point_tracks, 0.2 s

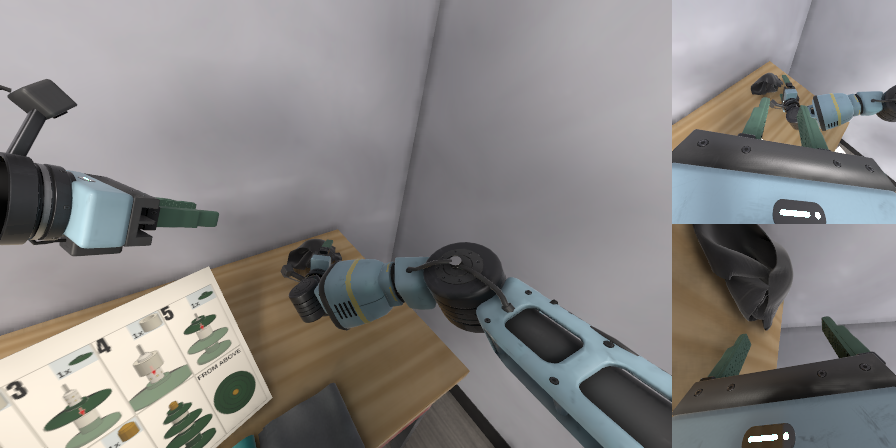R -23 108 687, 17 -28 95, 5 -96 -29, 100. L -190 -14 303, 42 3 91, 87 28 -41, 40. Base. Head -6 34. Camera 1355, 0 -82 -57
0: (318.1, 278.3, 0.574)
1: (326.5, 275.7, 0.705)
2: (328.3, 240.1, 0.670)
10: (58.9, 202.3, 0.195)
11: (209.1, 218.6, 0.291)
12: (182.1, 207.2, 0.316)
base: (0.000, 0.000, 0.000)
head: (-0.099, 0.601)

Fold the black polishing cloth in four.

0: (317.8, 277.3, 0.579)
1: (326.5, 274.9, 0.710)
2: (328.4, 239.6, 0.675)
10: (59.0, 202.3, 0.195)
11: (209.2, 218.6, 0.291)
12: (182.2, 207.2, 0.316)
base: (0.000, 0.000, -0.001)
